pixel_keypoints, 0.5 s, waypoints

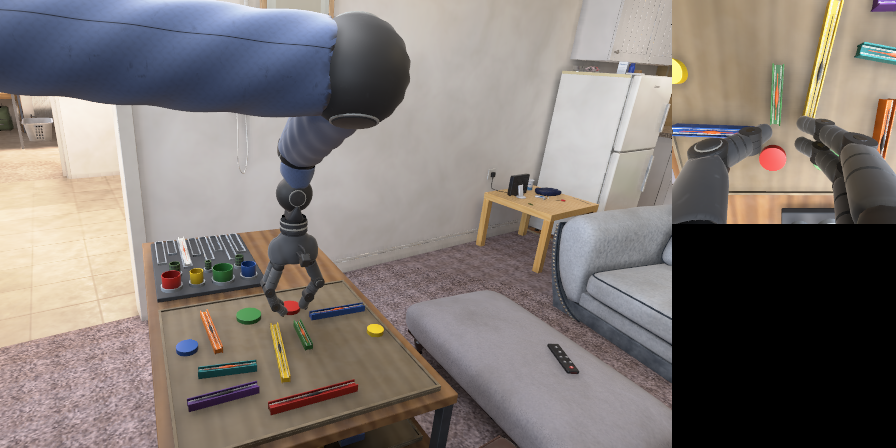R -101 182 1024, -5 93 35, -94 8 -34, 30, tips 0 -27 177, 15 26 178, -15 26 178. Base. Camera 616, 5 -93 -35

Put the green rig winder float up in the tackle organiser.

R467567488477635489453641487t500500500i500500500m500500500 B500500500
